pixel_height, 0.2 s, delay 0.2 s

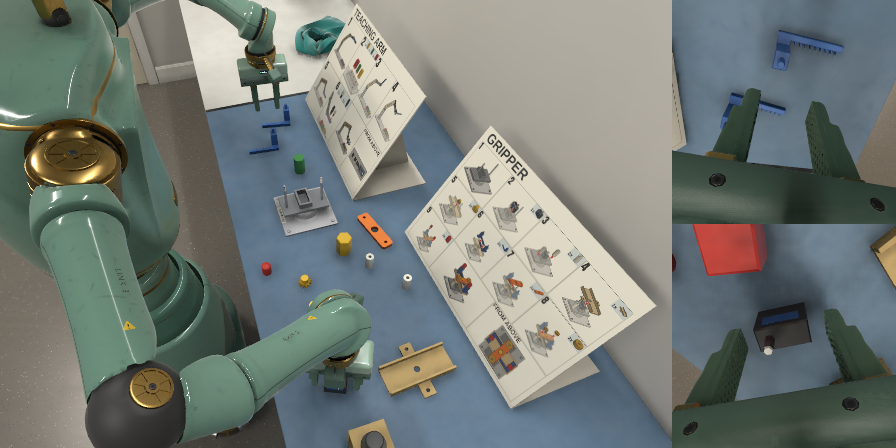R 2 811 320, -1 100 0, 99 1 -11, 62. L -170 723 986, -1 100 1, -97 0 -22, 38. Base. Camera 847, 0 77 64, 100 0 0

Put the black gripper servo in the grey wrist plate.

R335379034500500500467 L266103124 B500500500
